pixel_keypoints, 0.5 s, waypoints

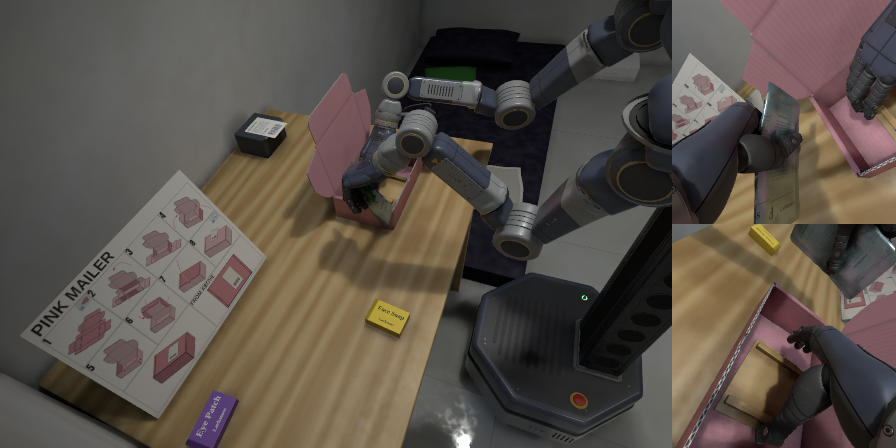R 129 -124 1118, 12 65 75, -48 70 -52, 96, tips 15 -19 119, 21 113 120, 4 113 122, -12 114 118, -28 111 98. L 62 -50 943, 6 73 68, 91 24 -34, 0, tips 38 -57 117, 19 -50 125, 5 -39 121, -12 -47 121, -28 -49 110. Base. Camera 1613, -14 -64 -76

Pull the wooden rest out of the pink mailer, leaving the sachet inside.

R544393526t500501500i500500500m500500500r500500500l500500500 L525400500530467500522465500t482488495i500515494m500500500r500500500l500500500 B500500500
